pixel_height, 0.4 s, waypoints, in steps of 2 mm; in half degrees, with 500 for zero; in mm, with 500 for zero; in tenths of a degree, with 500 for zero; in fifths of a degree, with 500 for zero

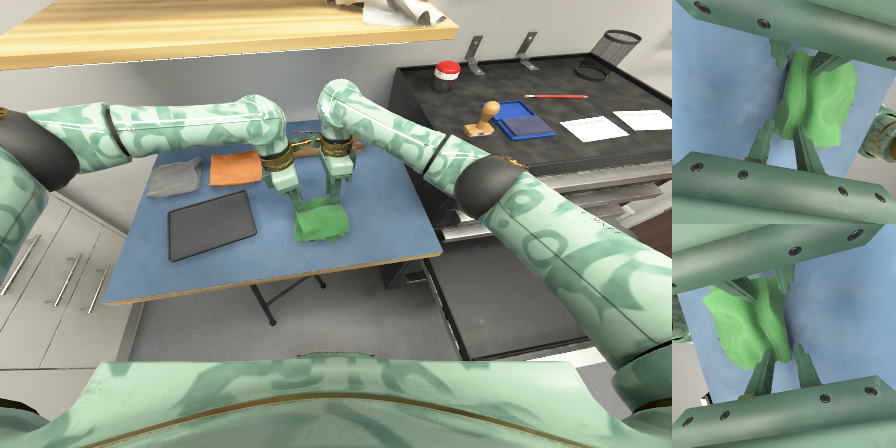R -10 442 366, -7 98 -19, -28 16 95, 28. L -92 444 341, 19 98 -11, 27 -16 -95, 29. Base. Head 0 58. Camera 1301, 0 85 53, 100 0 0

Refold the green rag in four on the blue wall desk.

R331188450514517502507 L287198450511486506504 B500500500
